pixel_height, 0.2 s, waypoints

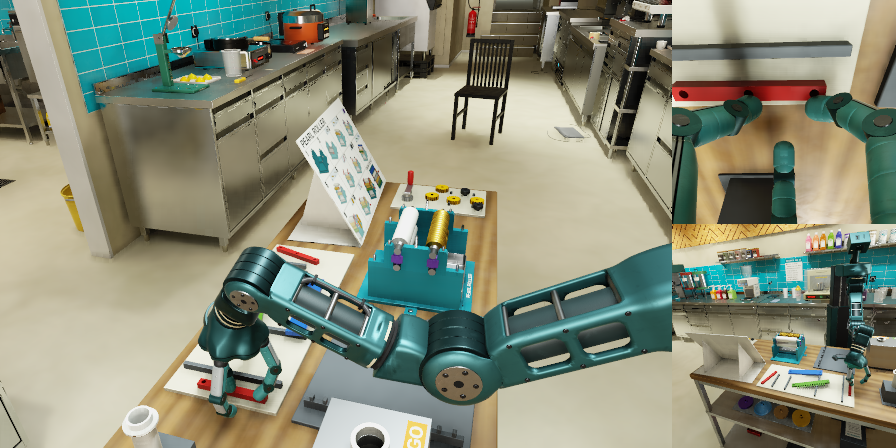R -163 567 526, -3 100 -8, 67 -4 -74, 39, tips 0 -28 153, 24 14 152, -24 14 152. Base. Camera 603, -1 47 88, 100 3 0

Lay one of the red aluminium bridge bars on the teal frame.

R239386046499499498502t500501499i502501501m500500500 B500500500
